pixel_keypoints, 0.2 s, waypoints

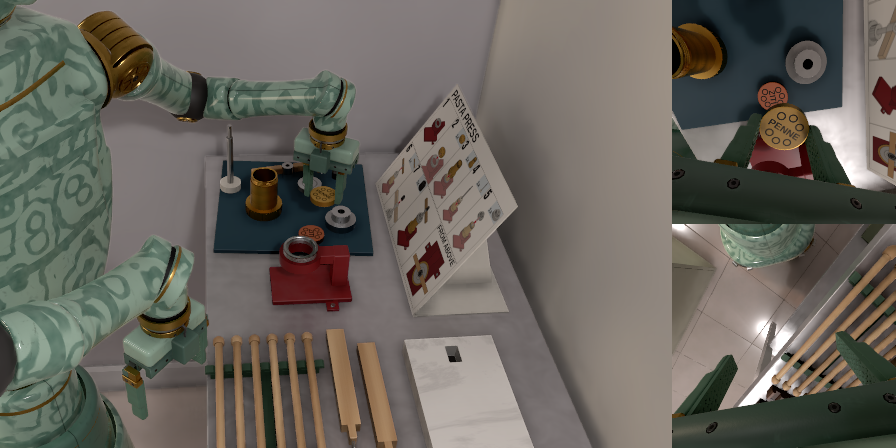R -232 220 1115, -7 77 63, 54 -50 68, 110. L -23 -59 1509, -6 77 64, 94 26 -21, 50. Base. Camera 1039, 7 -77 -63

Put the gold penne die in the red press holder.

R329644500302778500365690500 L481391462490482460465462467 B500500500
